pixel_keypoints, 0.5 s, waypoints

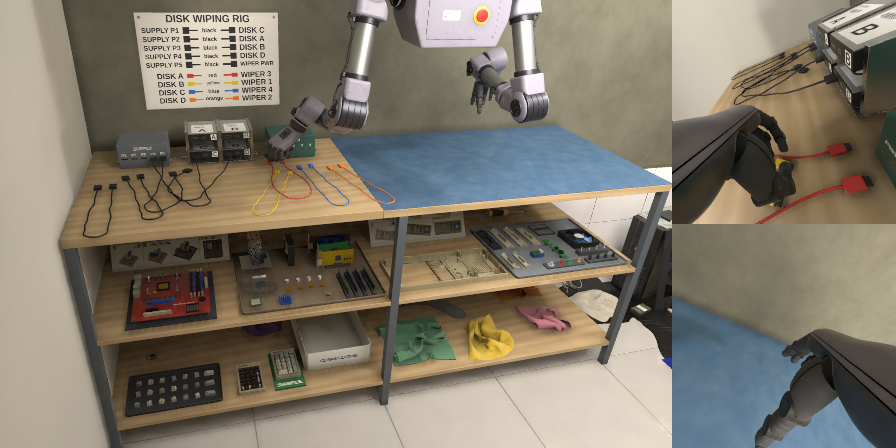R 541 -450 2032, -3 88 48, 9 -47 88, 96, tips 15 -12 123, 26 105 124, 5 106 125, -16 106 122, -40 102 103. L -205 -219 1871, -12 79 61, 82 -26 51, 5, tips 15 -32 108, 22 -60 110, 5 -43 74, -11 -40 66, -27 -37 59. Base. Camera 736, 3 -88 -47

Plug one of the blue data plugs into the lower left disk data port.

R644276500 L468367498469412497463414497t500500501i500500500m500500500r500500499l500499499 B500500500
